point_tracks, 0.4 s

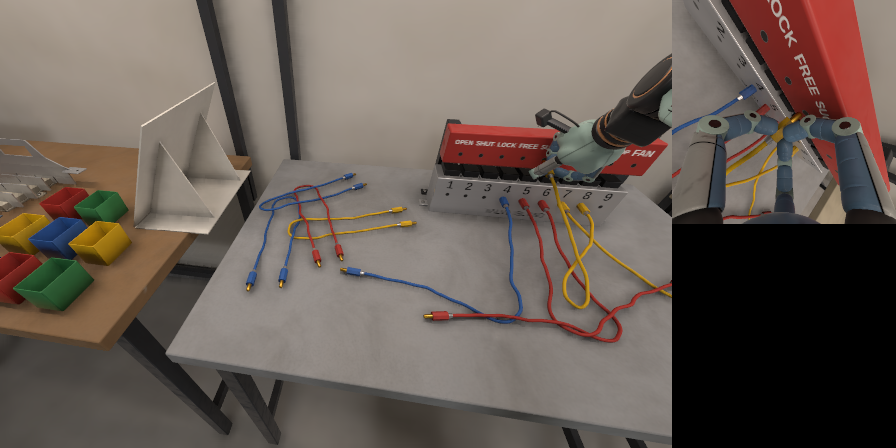R 448 -116 579, 9 19 98, 91 -41 0, 11, tips 0 -16 132, 6 4 127, -14 9 133. Base. Camera 1318, 0 -75 -66
0: (594.1, 141.1, 0.462)
1: (540.0, 171.3, 0.579)
2: (553.3, 165.3, 0.579)
3: (0.000, -0.016, 0.132)
4: (0.006, 0.004, 0.127)
5: (-0.014, 0.009, 0.133)
base: (0.000, 0.000, 0.000)

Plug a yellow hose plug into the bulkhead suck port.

0: (595.6, 138.6, 0.463)
1: (543.6, 168.2, 0.580)
2: (552.3, 164.3, 0.580)
3: (0.000, -0.011, 0.129)
4: (0.006, 0.004, 0.128)
5: (-0.007, 0.002, 0.127)
